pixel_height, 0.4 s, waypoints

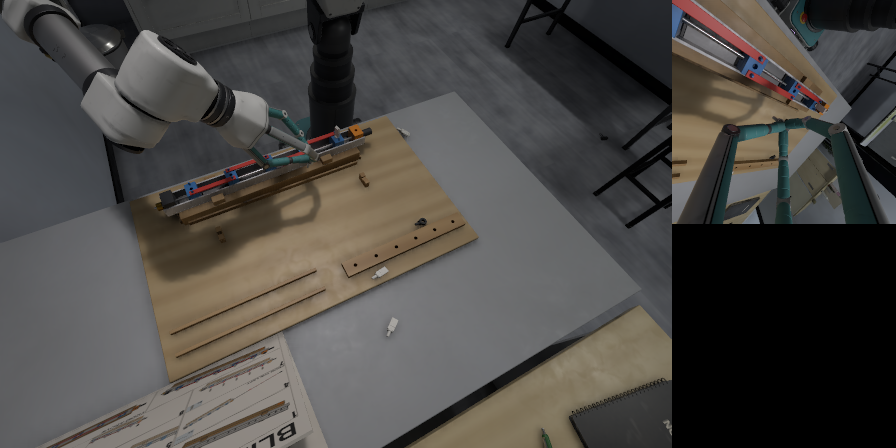R -39 498 428, 56 79 26, 67 -61 42, 1, tips 0 -4 198, 8 3 198, -8 4 199. Base. Camera 607, 3 87 49, 100 -3 0

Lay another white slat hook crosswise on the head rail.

R296137109532504457499t500501500i496499499m504499499 B500500500
